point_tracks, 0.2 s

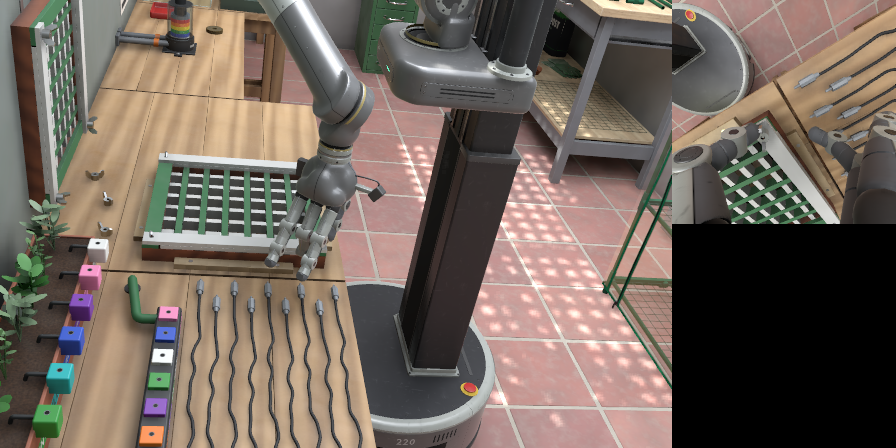R -32 35 1333, -16 85 49, -44 39 -81, 64, tips 0 -44 170, 30 119 162, 0 43 173, -30 123 159. Base. Camera 1600, 13 -83 -54
0: (327.7, 184.7, 1.274)
1: (327.8, 232.9, 1.367)
2: (306.9, 251.4, 1.299)
3: (0.000, -0.044, 0.170)
4: (0.030, 0.119, 0.162)
5: (0.000, 0.043, 0.173)
6: (-0.030, 0.123, 0.159)
base: (0.000, 0.000, 0.000)

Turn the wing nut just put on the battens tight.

0: (325.2, 192.3, 1.250)
1: (324.2, 240.2, 1.344)
2: (305.9, 260.9, 1.274)
3: (0.000, -0.045, 0.170)
4: (0.030, 0.124, 0.156)
6: (-0.030, 0.125, 0.156)
